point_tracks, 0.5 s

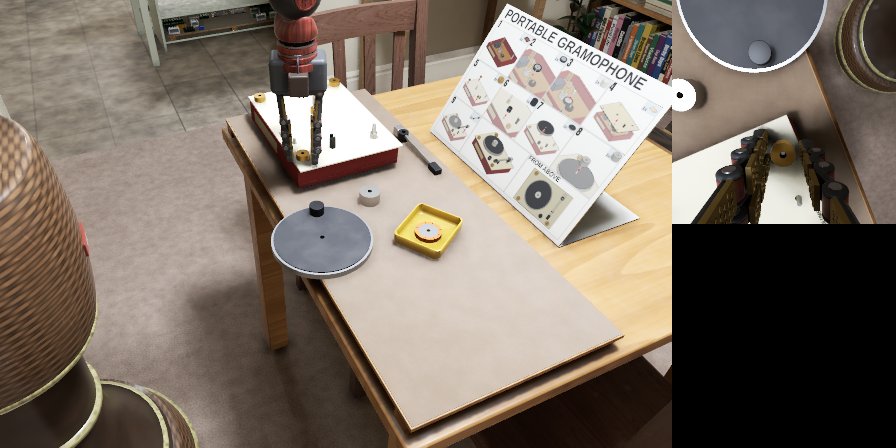R -62 -135 998, 0 76 65, -100 4 -5, 31. Base. Camera 658, 0 -76 -65
0: (298.1, 87.2, 0.920)
1: (315.0, 147.8, 0.999)
2: (286.8, 148.7, 0.997)
base: (0.000, 0.000, 0.000)

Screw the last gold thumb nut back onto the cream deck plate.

0: (299.5, 87.1, 0.920)
1: (306.7, 141.1, 1.016)
2: (296.5, 155.6, 0.980)
